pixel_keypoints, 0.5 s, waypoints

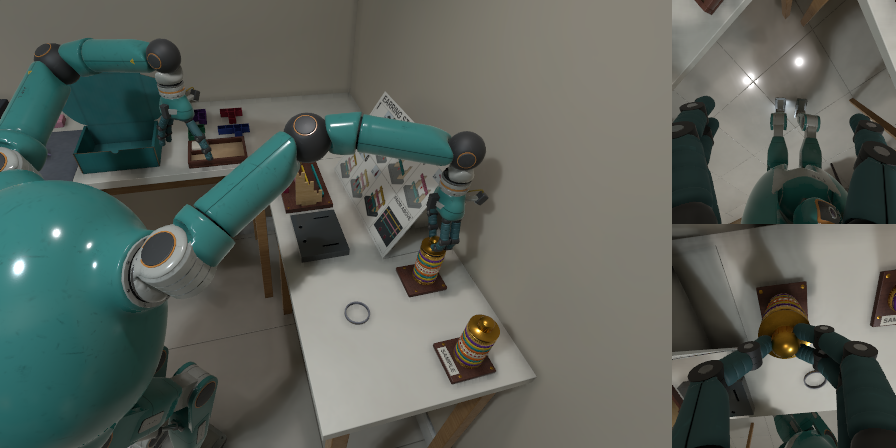R 230 35 872, -5 73 68, 20 67 -71, 19, tips 0 -19 145, 12 17 146, -12 18 146. L -398 -205 1010, -6 72 69, 89 34 -29, 126, tips 0 75 145, 12 -74 147, -12 -74 147. Base. Camera 758, 6 -72 -69

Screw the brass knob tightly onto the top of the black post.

R614461499603518490596524510t500517493i500487495m500486495 L340320500 B500500500
